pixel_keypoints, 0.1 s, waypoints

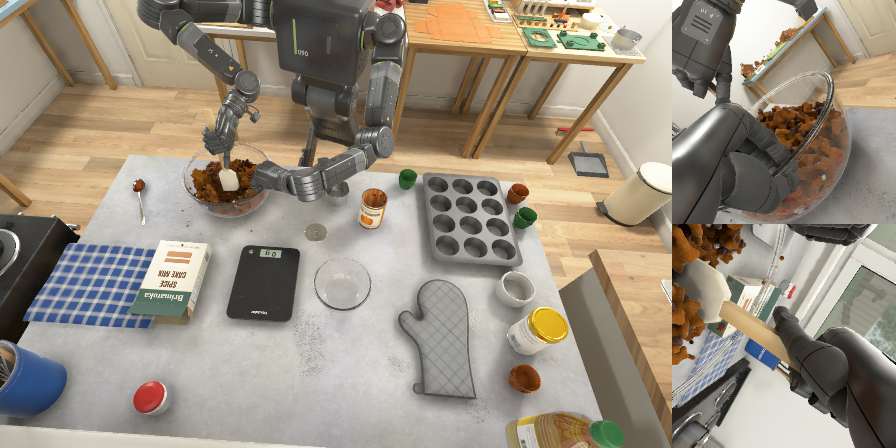R -376 -202 919, -89 45 2, 42 85 -33, 0, tips 64 98 77, 23 45 59, 6 45 54, -12 42 47, -29 39 44. L -208 -120 1004, -38 31 87, 72 69 6, 0, tips 15 -39 124, 19 -53 125, 2 -50 125, -12 -48 123, -28 -51 110. Base. Camera 865, 4 -57 -82

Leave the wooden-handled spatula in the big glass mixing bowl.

R400310460357336457359344456t501497503i501500497m500502500r500502500l500501499 L439412499434445499427435498t499466482i500521490m504513492r501503499l502503499 B500500500
